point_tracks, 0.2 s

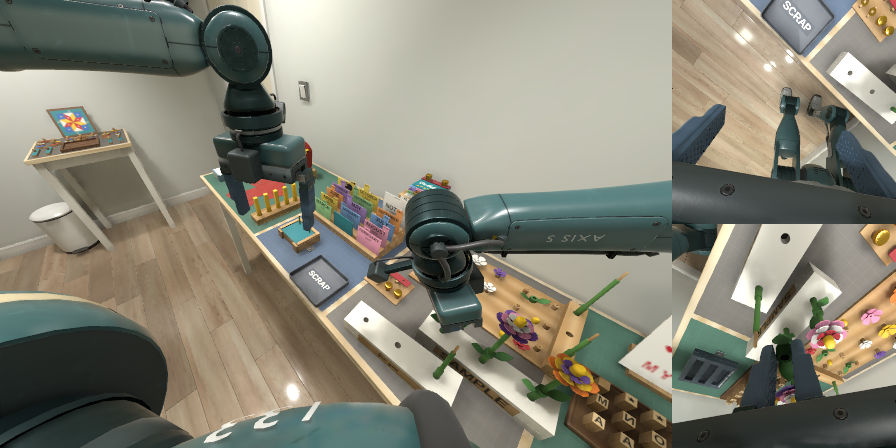R 185 152 365, 37 73 58, -2 -62 79, 16. L -99 -17 360, 0 79 62, 94 21 -26, 110. Base. Camera 550, 0 -79 -62
0: (441.2, 271.9, 0.296)
1: (452.9, 327.0, 0.351)
2: (443.8, 306.3, 0.380)
10: (257.2, 135.9, 0.286)
11: (310.1, 220.8, 0.343)
12: (239.7, 204.9, 0.377)
base: (0.000, 0.000, 0.000)

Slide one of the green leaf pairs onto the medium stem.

0: (437.4, 274.1, 0.289)
1: (448.9, 329.5, 0.346)
2: (440.5, 309.3, 0.372)
10: (257.4, 136.2, 0.286)
11: (310.3, 221.0, 0.343)
12: (239.9, 205.1, 0.378)
